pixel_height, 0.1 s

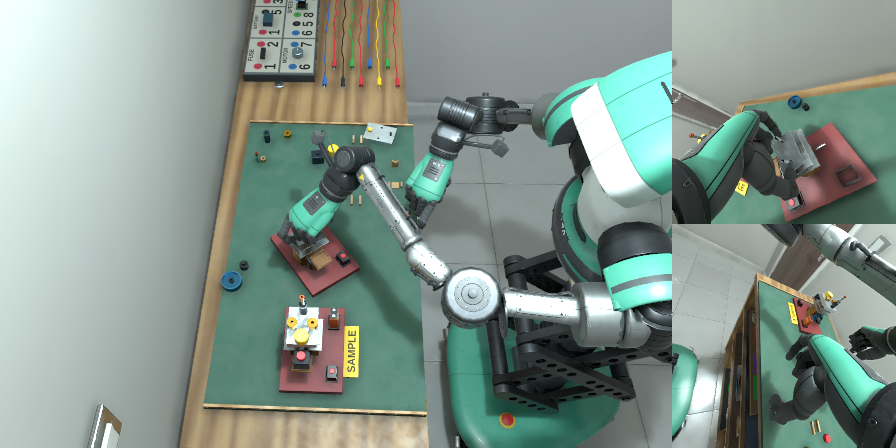R 196 1031 739, 2 100 0, -52 1 -85, 39, tips 15 10 115, 15 84 116, 6 43 75, -10 40 66, -21 39 60. L -67 1043 694, -1 100 4, 83 -1 55, 34, tips 15 -13 111, 15 -80 112, 6 -45 63, -10 -43 56, -22 -42 51. Base. Camera 1157, 0 82 57, 100 0 0

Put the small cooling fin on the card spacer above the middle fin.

R429212126500500500501t500500500i500500500m500500499r500500499l500500500 L305232115500500500503t500502503i500498503m500500500r500500500l500500500 B500500500
